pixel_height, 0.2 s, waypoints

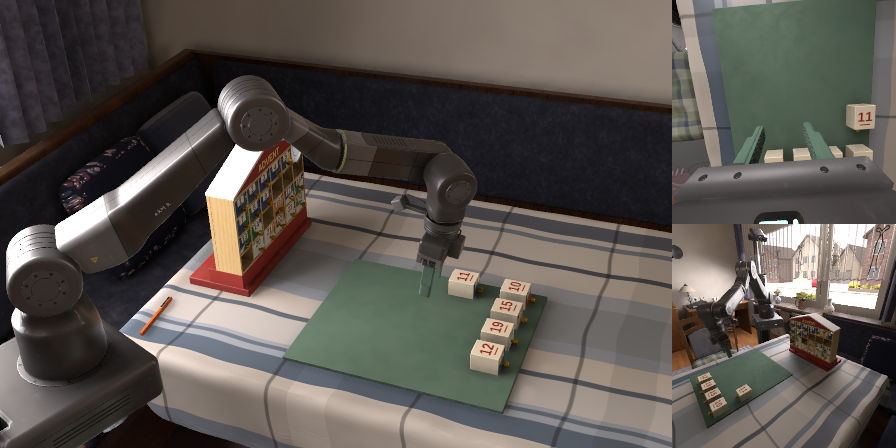R 133 980 1396, -15 99 7, 39 -1 92, 55. Base. Camera 1134, -2 52 85, 100 5 0

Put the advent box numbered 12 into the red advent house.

R453295139497500493500 B500500500
